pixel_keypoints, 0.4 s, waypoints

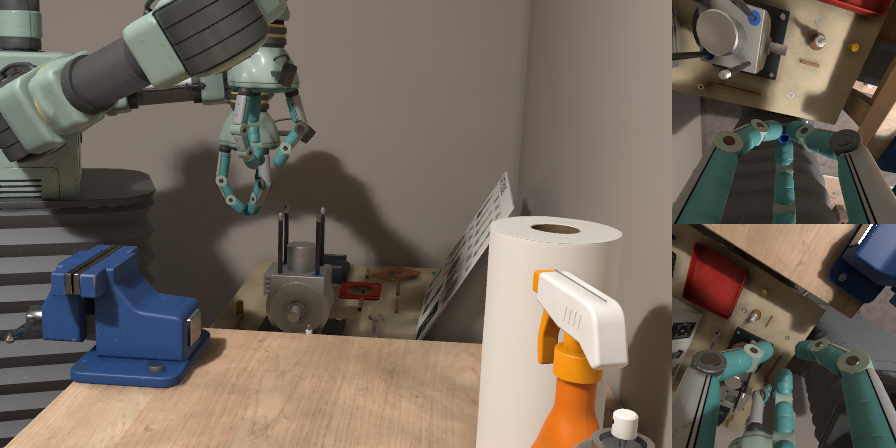R -100 -93 1126, -3 98 20, -99 -4 9, 25, tips 0 -21 146, 18 10 147, -18 10 147. L -138 -31 1296, -3 98 20, 62 18 -77, 8, tips 0 12 146, 10 -5 147, -11 -6 147. Base. Camera 494, 3 -98 -21

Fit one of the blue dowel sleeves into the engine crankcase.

R428267499445399499409398500t500500500i500500500m499500500 L477351538479461540472458535t500495498i493504496m507504496 B500500500
